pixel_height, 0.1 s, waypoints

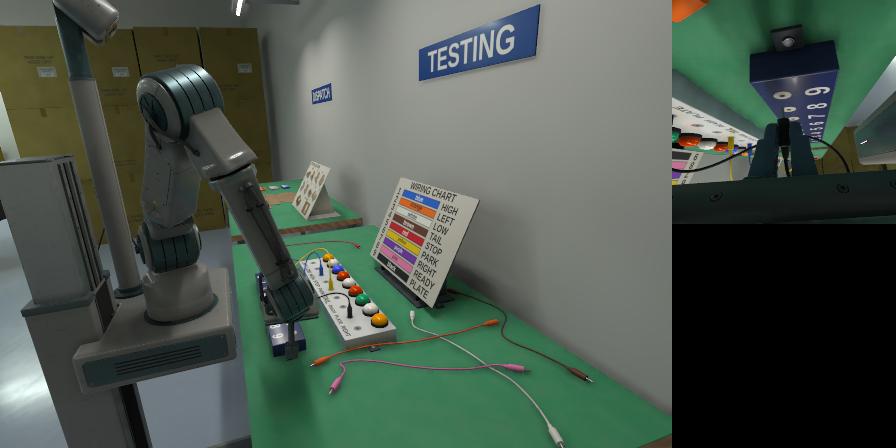R -128 438 746, -13 64 75, -98 1 -18, 10. Base. Camera 514, -2 28 96, 100 6 0

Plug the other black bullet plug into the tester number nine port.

R291320068499500499490 B500500500
